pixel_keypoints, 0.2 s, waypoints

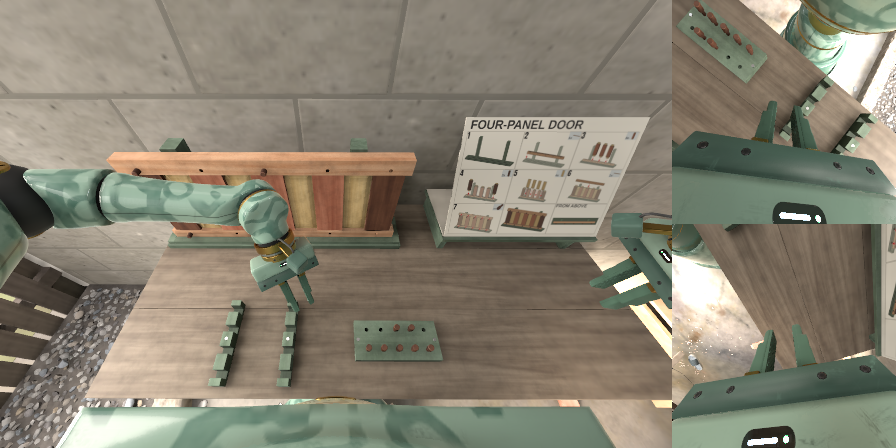R 437 110 369, 0 62 78, 19 -77 61, 24. L -69 155 464, 27 87 41, -89 39 -25, 21. Base. Head 0 51. Camera 605, 0 -62 -78

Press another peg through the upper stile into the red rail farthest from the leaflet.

R858543500 L465559530479643492499623499 B500500500 E499499
